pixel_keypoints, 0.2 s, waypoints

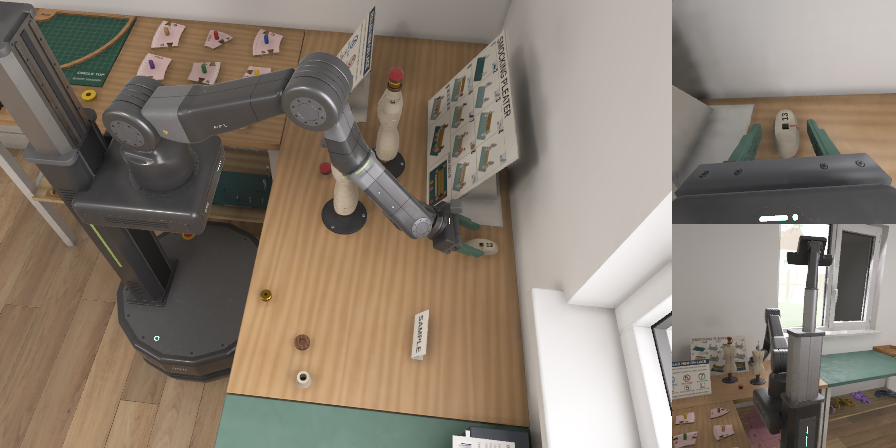R 334 37 1244, 84 31 44, -3 84 -54, 65. Base. Camera 1096, 1 -54 -84

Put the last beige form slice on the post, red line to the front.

R602501506637503506641548506 B500500500
